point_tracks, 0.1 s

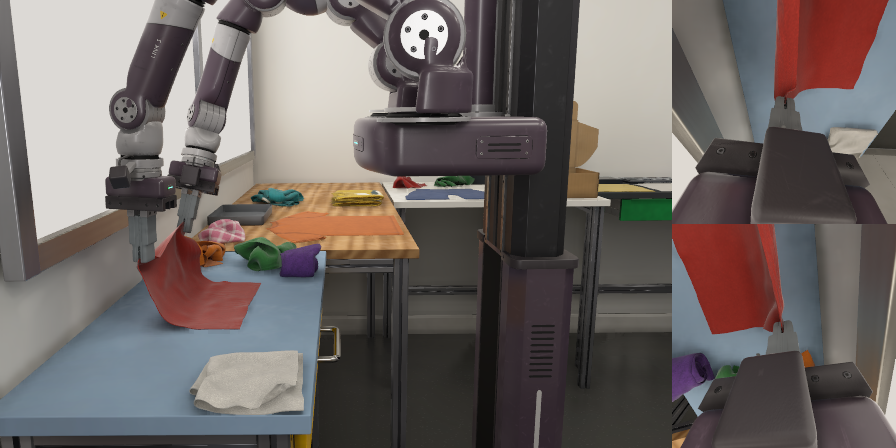R -299 4 1118, -18 98 -9, -98 -18 -3, 2. L -305 47 899, -2 98 19, 98 6 -17, 2. Base. Camera 1136, -1 -98 -19
0: (195.9, 166.2, 1.129)
1: (189.3, 226.0, 1.119)
2: (178.3, 224.0, 1.118)
10: (140.2, 177.1, 0.876)
11: (149.6, 252.7, 0.897)
12: (136.7, 251.8, 0.900)
base: (0.000, 0.000, 0.000)

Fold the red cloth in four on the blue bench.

0: (197.0, 166.3, 1.128)
1: (191.1, 226.3, 1.118)
2: (179.6, 224.3, 1.118)
10: (141.0, 177.4, 0.876)
11: (151.1, 253.1, 0.896)
12: (137.7, 252.3, 0.900)
